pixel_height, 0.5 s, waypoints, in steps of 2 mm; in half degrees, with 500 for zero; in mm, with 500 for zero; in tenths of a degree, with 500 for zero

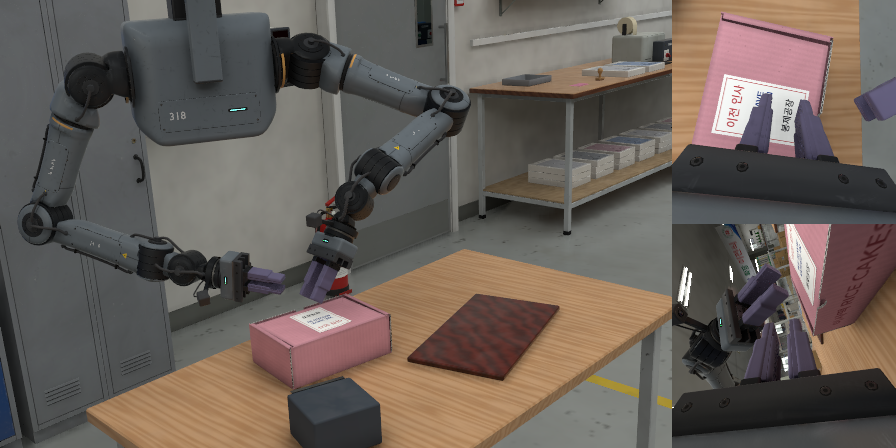R -159 586 1569, 95 12 -29, -9 99 12, 14. L -84 590 1510, -46 81 -37, -59 3 81, 27. Base. Camera 1502, -2 28 96, 100 6 0

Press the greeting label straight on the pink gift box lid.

R263268476500500500580 L320247495499501501567 B500500500
